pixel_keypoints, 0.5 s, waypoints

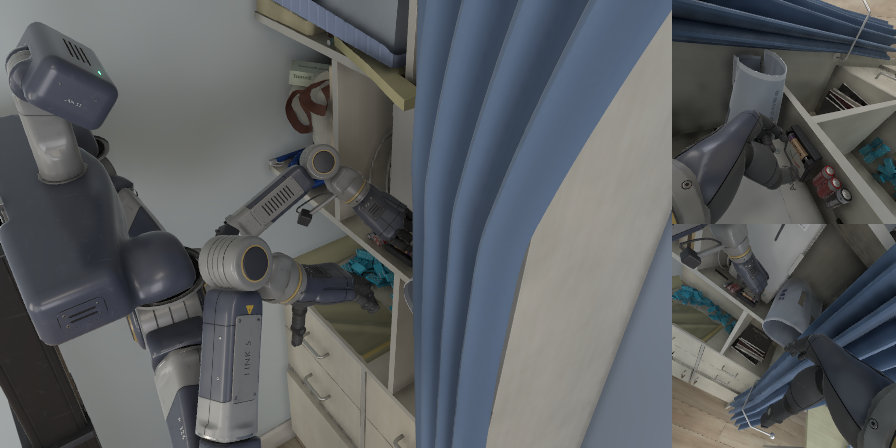R -10 143 899, 13 75 65, 81 -46 37, 96, tips 15 -12 123, 21 106 124, 4 106 125, -13 107 122, -28 104 102. L 131 27 1199, 52 32 79, -56 -57 60, 26, tips 15 -19 125, 17 -76 126, 7 -44 74, -10 -40 66, -21 -39 59. Camera 778, -2 -81 -59

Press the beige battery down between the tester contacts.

R481555500 L535485502557505501569523504t500500500i498501499m500500500r500500500l500500500
